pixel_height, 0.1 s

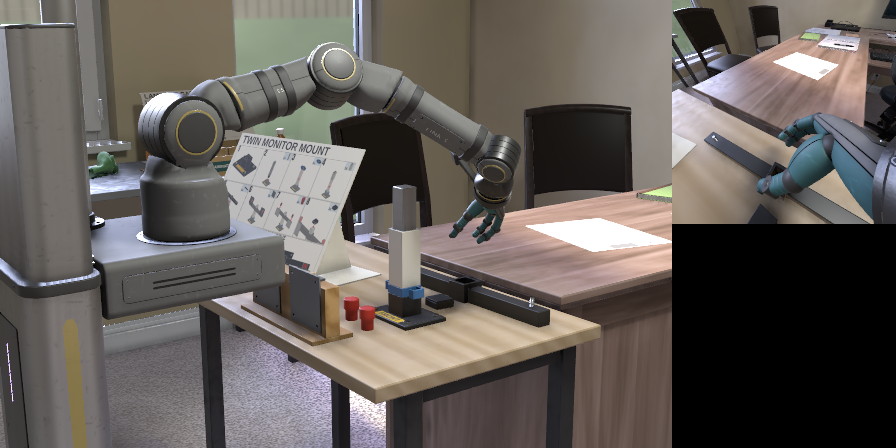R 236 389 1648, -55 76 35, 73 24 64, 57, tips 13 4 105, 20 74 106, 5 75 105. Base. Camera 514, 0 22 98, 100 2 0

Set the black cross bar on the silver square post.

R480259083515509492501t500500500i500500500m500500500 B500500500
